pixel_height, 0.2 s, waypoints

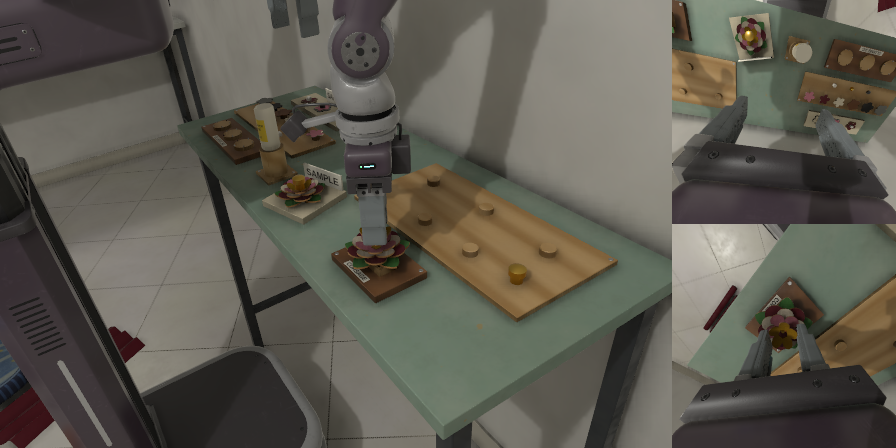R 10 353 527, -1 100 0, 10 0 99, 36. L -86 167 842, 0 100 0, -51 0 86, 94. Base. Camera 423, -6 55 83, 99 11 0

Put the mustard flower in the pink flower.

R374223070500500500499 L293022257500500500500 B500500499
